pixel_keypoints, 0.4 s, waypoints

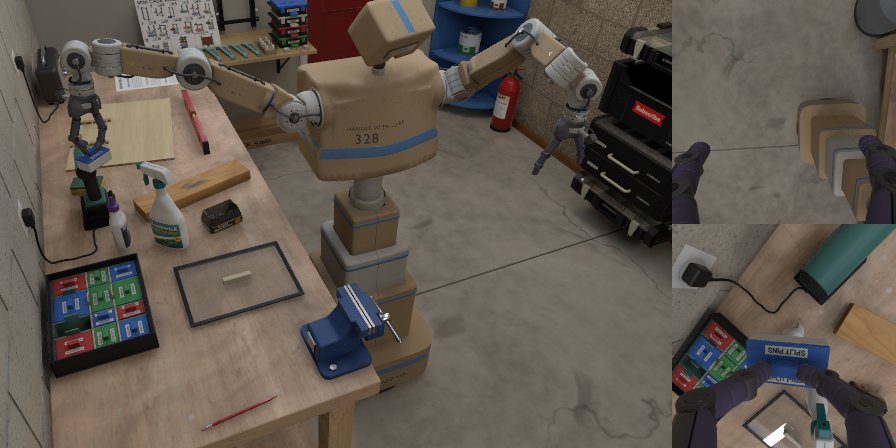R -641 -201 1447, -8 85 52, 43 -44 79, 20, tips 0 -19 145, 0 17 146. L 611 -162 1518, -2 77 63, -93 22 -30, 126, tips 0 75 146, 0 -74 147. Base. Camera 1965, 2 -78 -63

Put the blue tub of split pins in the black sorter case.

R249319500252387504260382496t500523489i500468483 L732353500698418500741403500 B583467498
